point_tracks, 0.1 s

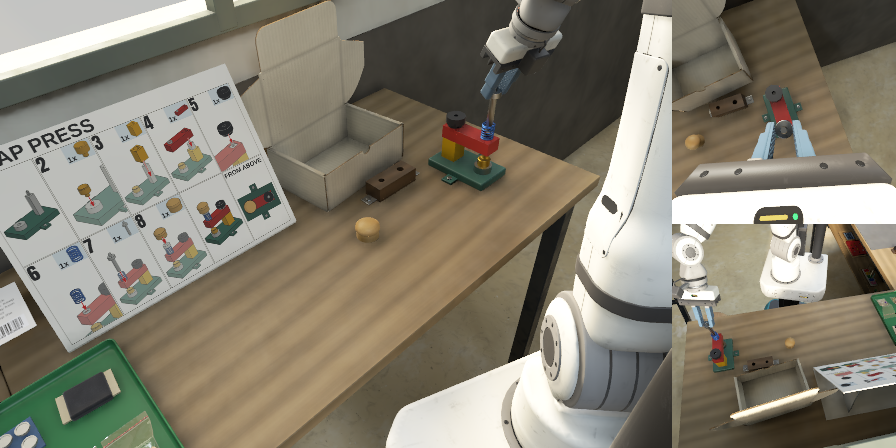R 278 -236 861, -13 46 88, 89 -34 31, 24. Camera 593, -7 -76 -65
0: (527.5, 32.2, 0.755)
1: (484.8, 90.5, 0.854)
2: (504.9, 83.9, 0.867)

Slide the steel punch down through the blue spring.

0: (525.2, 47.4, 0.770)
1: (485.9, 102.1, 0.870)
2: (500.9, 97.1, 0.880)
